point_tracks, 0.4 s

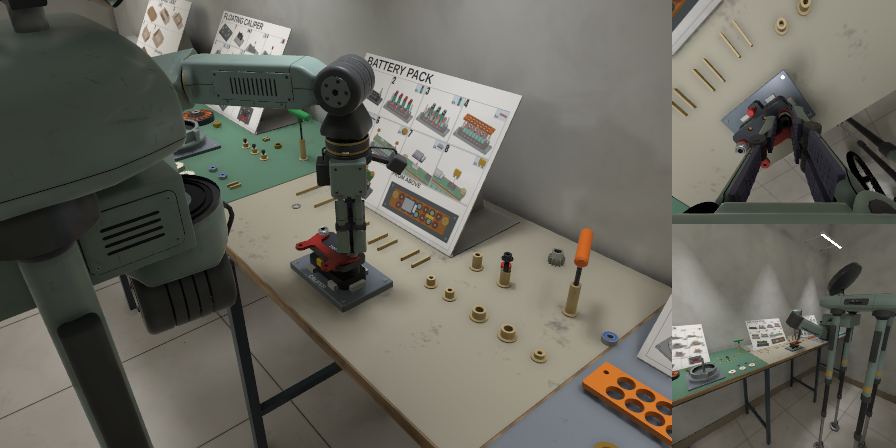R 25 20 869, 5 86 52, -3 52 -86, 19. Base. Camera 572, -5 -85 -52
0: (347.6, 167.4, 0.807)
1: (350.8, 229.4, 0.886)
2: (350.6, 242.6, 0.852)
base: (0.000, 0.000, 0.000)

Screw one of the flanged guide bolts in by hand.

0: (346.8, 167.4, 0.807)
1: (340.3, 232.5, 0.879)
2: (360.3, 239.4, 0.858)
